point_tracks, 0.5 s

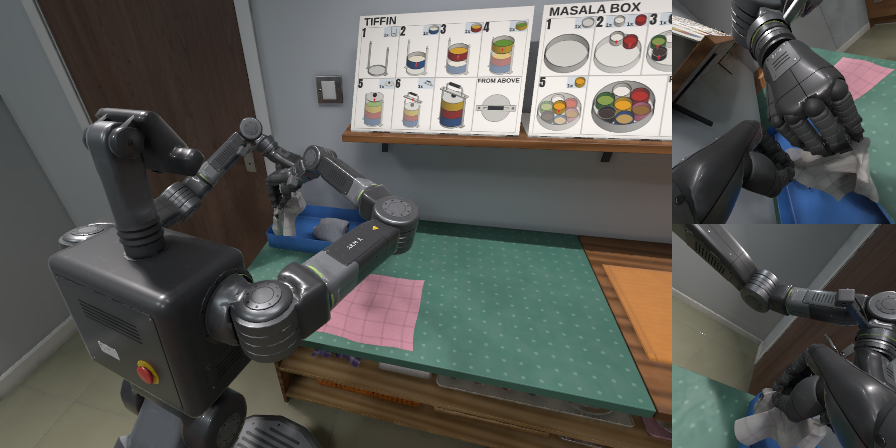R -179 -62 1066, -21 74 65, -87 -43 22, 0, tips 16 33 124, 22 46 124, 4 46 125, -12 47 122, -28 49 110. L -132 -115 1137, 17 82 55, -94 -4 35, 0, tips 15 -36 123, 20 -45 124, 4 -45 124, -13 -47 122, -28 -49 109. Base. Camera 1509, -7 -83 -55
0: (279.7, 169.2, 0.989)
1: (278.3, 203.8, 1.064)
2: (272.7, 201.0, 1.068)
3: (0.016, 0.033, 0.124)
4: (0.022, 0.046, 0.124)
5: (0.004, 0.046, 0.125)
6: (-0.012, 0.047, 0.122)
7: (-0.028, 0.049, 0.110)
10: (284.5, 152.9, 1.071)
11: (291.2, 187.4, 1.141)
12: (296.8, 187.4, 1.134)
13: (0.015, -0.036, 0.123)
14: (0.020, -0.045, 0.124)
15: (0.004, -0.045, 0.124)
16: (-0.013, -0.047, 0.122)
17: (-0.028, -0.049, 0.109)
base: (0.000, 0.000, 0.000)

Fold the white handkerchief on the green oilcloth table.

0: (275.7, 167.7, 0.964)
1: (276.4, 203.8, 1.038)
2: (270.9, 201.1, 1.044)
3: (0.016, 0.048, 0.119)
4: (0.020, 0.037, 0.120)
5: (0.005, 0.041, 0.122)
7: (-0.028, 0.050, 0.110)
10: (284.8, 151.4, 1.049)
11: (291.0, 187.3, 1.115)
12: (296.6, 187.4, 1.108)
13: (0.017, -0.048, 0.119)
14: (0.020, -0.037, 0.120)
15: (0.004, -0.042, 0.122)
17: (-0.028, -0.050, 0.109)
